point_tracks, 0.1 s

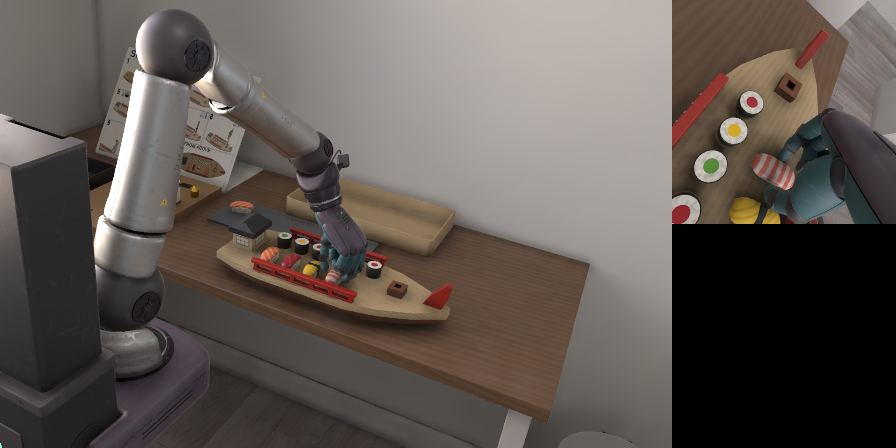R 0 88 1248, -28 81 52, 85 46 -26, 18, tips 15 24 124, 16 70 126, 6 43 74, -10 40 66, -22 39 59. Base. Camera 721, 10 -88 -46
0: (354.0, 217.9, 1.185)
1: (326.8, 264.8, 1.253)
2: (343.8, 274.4, 1.243)
3: (0.015, 0.024, 0.124)
4: (0.016, 0.070, 0.126)
5: (0.006, 0.043, 0.074)
6: (-0.010, 0.040, 0.066)
7: (-0.022, 0.039, 0.059)
base: (0.000, 0.000, 0.000)

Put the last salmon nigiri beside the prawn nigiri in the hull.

0: (354.1, 200.9, 1.178)
1: (326.2, 249.4, 1.243)
2: (343.8, 258.7, 1.235)
3: (0.015, 0.024, 0.125)
7: (-0.021, 0.039, 0.059)
